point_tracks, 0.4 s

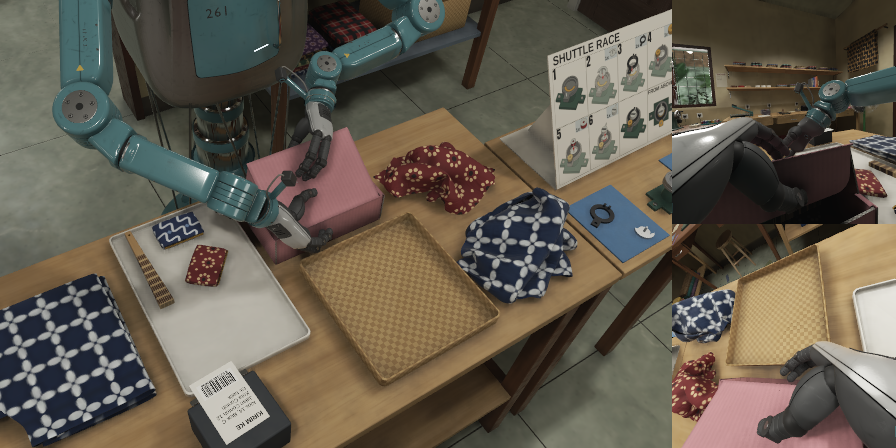R -33 -20 1222, 48 -36 80, 30 93 23, 66, tips 15 6 125, 21 87 125, 4 88 125. L -80 -112 1246, -50 86 8, -52 -37 77, 51, tips 15 -13 124, 21 -78 125, 5 -80 125. Base. Camera 1012, 7 -64 -76
0: (283.7, 236.0, 1.126)
1: (310.9, 191.7, 1.212)
2: (324.6, 233.5, 1.232)
3: (0.015, 0.006, 0.125)
4: (0.021, 0.087, 0.125)
5: (0.004, 0.088, 0.125)
10: (324.8, 112.0, 1.237)
11: (286.0, 160.6, 1.274)
12: (303.0, 171.3, 1.219)
13: (0.015, -0.013, 0.124)
14: (0.021, -0.078, 0.125)
15: (0.005, -0.080, 0.125)
base: (0.000, 0.000, 0.000)

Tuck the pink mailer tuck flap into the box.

0: (283.7, 236.1, 1.126)
1: (310.9, 191.8, 1.212)
2: (324.5, 233.3, 1.232)
4: (0.021, 0.088, 0.126)
5: (0.004, 0.087, 0.125)
10: (320.8, 117.1, 1.263)
11: (285.7, 166.9, 1.291)
12: (298.3, 174.0, 1.247)
13: (0.015, -0.022, 0.124)
14: (0.021, -0.073, 0.125)
15: (0.004, -0.076, 0.124)
